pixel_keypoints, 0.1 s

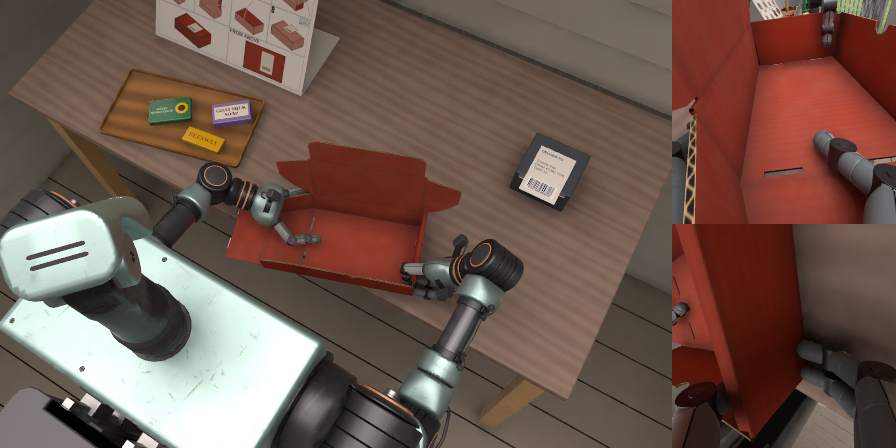R 151 115 1279, -50 19 85, 81 46 37, 16, tips 0 -12 142, 12 19 144, -12 22 144. L -35 -3 1355, 92 34 19, -29 93 -23, 64, tips 0 34 144, 12 -49 146, -12 -45 147. Base. Camera 2030, -6 -41 -91

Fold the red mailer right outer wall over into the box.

R611572503569579505576585500t500518490i500480493m500480494 L431472504477533506491474506t500508502i500509501m500506500 B500500500
